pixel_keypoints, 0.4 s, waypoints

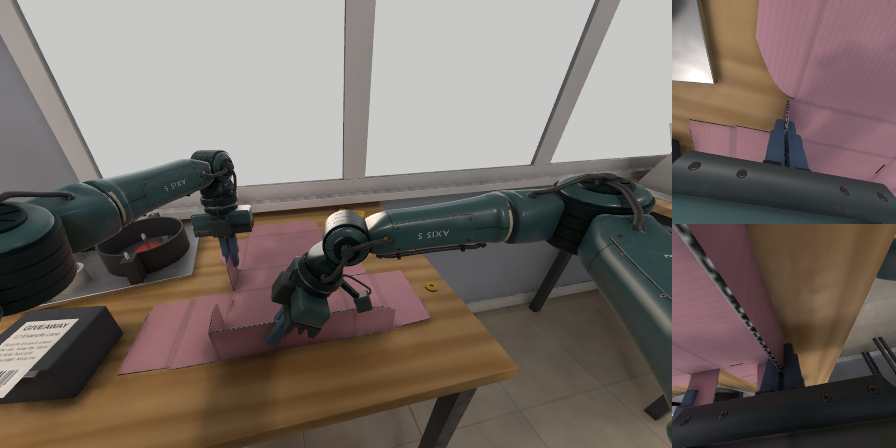R -100 179 407, -55 77 33, 20 50 -84, 3. L -233 82 562, 3 93 37, 98 -10 17, 2. Base. Head -12 30. Camera 1205, 0 -87 -50

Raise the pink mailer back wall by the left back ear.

R475587501438657495439671505 L381485420398555467390556469 B500500500
